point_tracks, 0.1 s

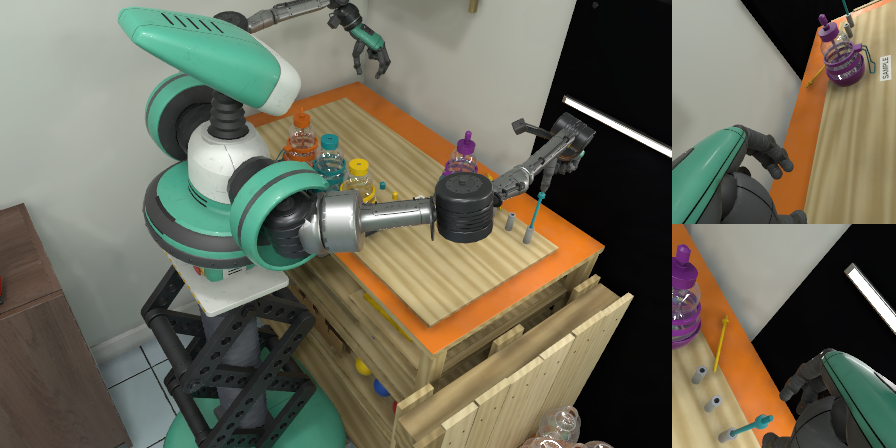R 488 -102 1300, -2 74 67, 42 -60 68, 22, tips 15 21 125, 15 72 125, 6 44 74, -10 41 66, -22 39 59. L 97 -445 1639, -2 75 66, -96 -18 19, 40, tips 15 -19 124, 23 -74 125, 6 -74 125, -10 -40 66, -21 -39 59. Base. Camera 1848, 2 -75 -66
0: (560.4, 135.0, 1.219)
1: (544.0, 184.0, 1.286)
2: (546.9, 174.0, 1.314)
3: (0.015, 0.021, 0.125)
4: (0.015, 0.072, 0.125)
5: (0.006, 0.044, 0.074)
6: (-0.010, 0.041, 0.066)
7: (-0.022, 0.039, 0.059)
10: (370.4, 30.7, 1.560)
11: (358.1, 69.4, 1.645)
12: (378.1, 72.2, 1.633)
13: (0.015, -0.019, 0.124)
14: (0.023, -0.074, 0.125)
15: (0.006, -0.074, 0.125)
16: (-0.010, -0.040, 0.066)
17: (-0.021, -0.039, 0.059)
base: (0.000, 0.000, 0.000)

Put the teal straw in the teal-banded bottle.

0: (558.6, 141.9, 1.231)
1: (542.5, 190.1, 1.297)
2: (545.4, 180.1, 1.325)
13: (0.015, -0.020, 0.124)
14: (0.023, -0.075, 0.125)
16: (-0.011, -0.040, 0.066)
17: (-0.021, -0.040, 0.060)
